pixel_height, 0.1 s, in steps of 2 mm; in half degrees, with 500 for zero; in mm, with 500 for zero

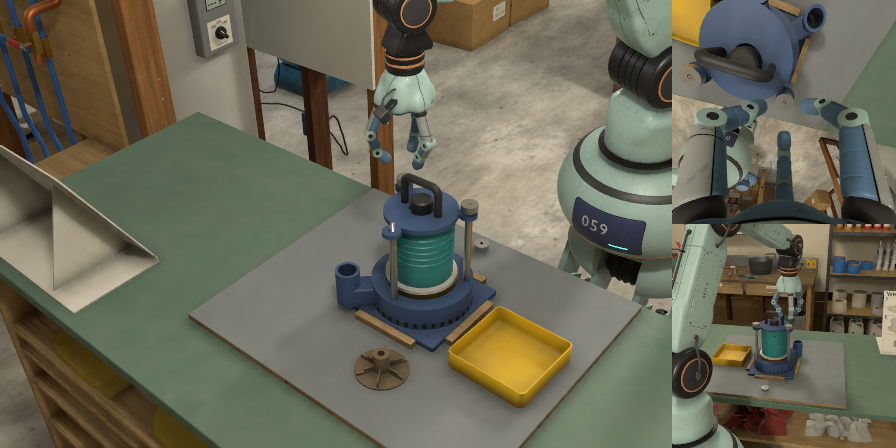R 71 676 1125, -1 100 0, -57 0 82, 44, tips 0 -30 146, 26 15 146, -26 15 146. Camera 1802, -4 58 81, 100 6 0

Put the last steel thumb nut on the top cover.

R410131581500489500488t500502499i496498499m504497499
